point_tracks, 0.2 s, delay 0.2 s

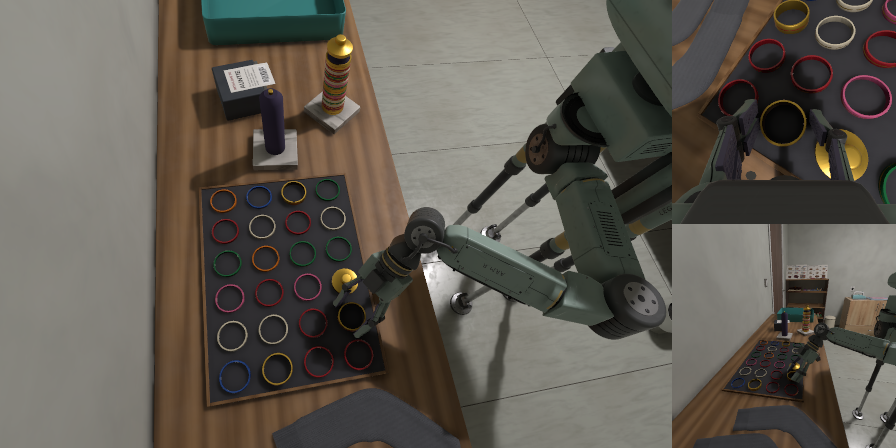R 34 188 812, -52 72 46, -64 -68 36, 66. Base. Camera 841, 9 -41 -91
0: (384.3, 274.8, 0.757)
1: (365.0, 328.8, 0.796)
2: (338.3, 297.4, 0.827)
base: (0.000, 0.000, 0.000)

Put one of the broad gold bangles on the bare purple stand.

0: (384.8, 274.0, 0.752)
1: (363.9, 326.6, 0.793)
2: (339.9, 298.5, 0.821)
